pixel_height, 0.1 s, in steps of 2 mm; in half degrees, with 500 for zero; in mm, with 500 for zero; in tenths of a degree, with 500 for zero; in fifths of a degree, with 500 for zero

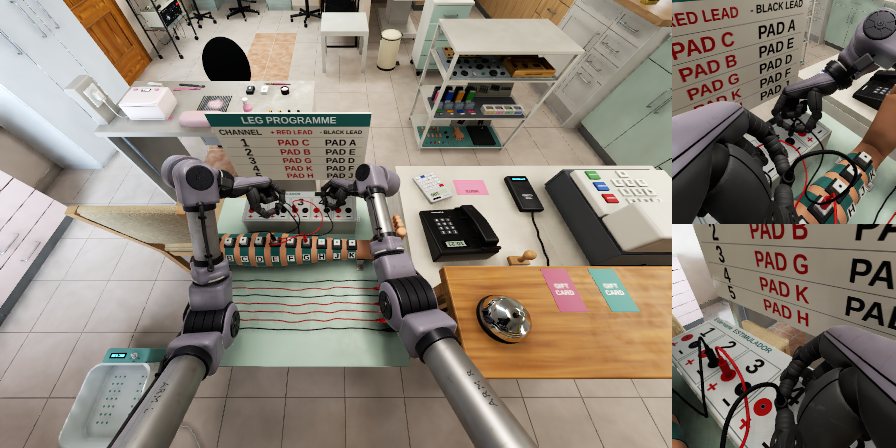R -33 624 436, -55 77 -32, -44 5 89, 0, tips 14 36 108, 22 56 110, 5 45 62, -12 43 55, -28 41 51. L -157 507 332, 47 80 -37, -43 -16 -89, 1, tips 15 -35 108, 22 -56 110, 5 -46 62, -12 -44 55, -28 -41 50. Base. Head 0 60. Camera 1579, 0 87 50, 100 0 0

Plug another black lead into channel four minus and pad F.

R325204477500500500499t503509496i499490494m500500500r500500500l500500500 L277211536500500500499t502491495i499509494m500500500r500500500l500500500 B500500500 E501500
